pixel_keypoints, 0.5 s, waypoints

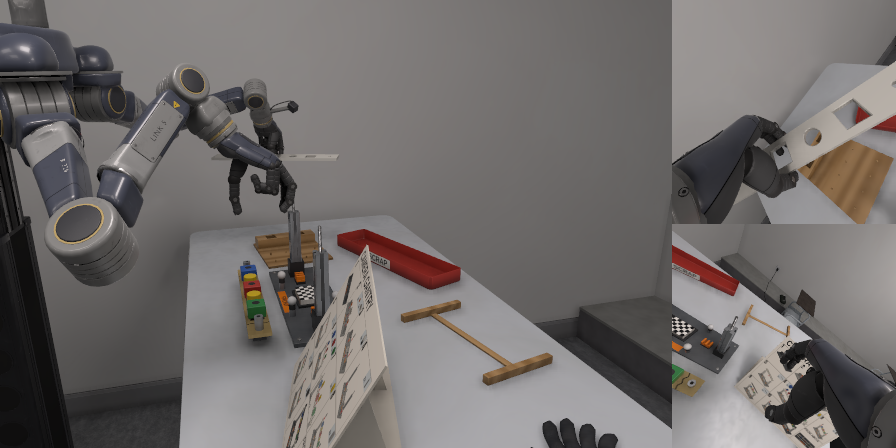R -136 -33 940, 2 96 29, 98 -8 19, 67, tips 15 6 125, 24 88 125, 7 87 125, -10 40 66, -21 39 60. L -190 -199 1631, 3 96 28, -14 29 -95, 33, tips 15 -21 124, 24 -71 125, 6 -66 125, -10 -43 56, -22 -42 51. Base. Camera 1340, -2 -96 -29

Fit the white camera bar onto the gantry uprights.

R420372499400474499448468499t500500500i500500501m500499500r500500499l500500500 L436346499438405504440402495t501488498i498507499m500503499r500500500l501501501 B496499515
